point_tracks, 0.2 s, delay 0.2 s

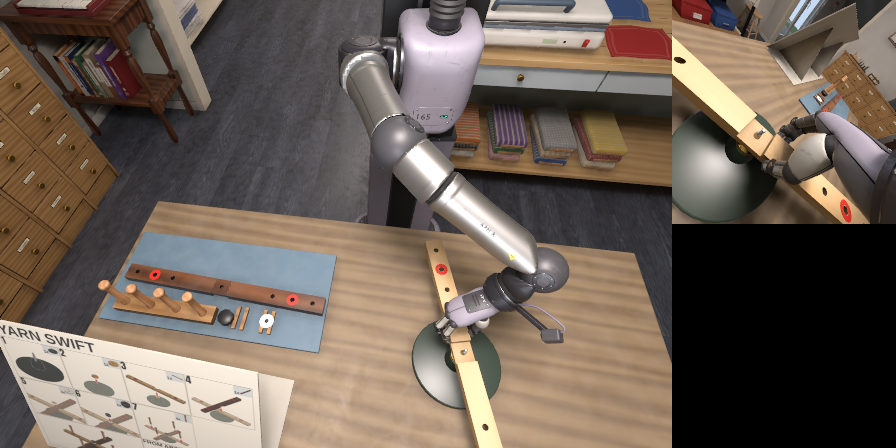R 228 205 670, 5 66 75, -100 10 -2, 29, tips 13 17 104, 20 59 106, 6 60 105, -9 36 47. Base. Camera 756, -5 -56 -83
0: (472.4, 300.8, 0.580)
1: (470.4, 331.5, 0.670)
2: (444.2, 334.1, 0.669)
3: (0.013, 0.017, 0.104)
4: (0.020, 0.059, 0.106)
5: (0.006, 0.060, 0.105)
6: (-0.009, 0.036, 0.047)
base: (0.000, 0.000, 0.000)

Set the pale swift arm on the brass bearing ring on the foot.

0: (471.5, 302.2, 0.584)
1: (465.5, 332.9, 0.674)
2: (447.6, 334.7, 0.673)
3: (0.020, 0.059, 0.083)
4: (0.017, 0.035, 0.096)
5: (0.005, 0.040, 0.097)
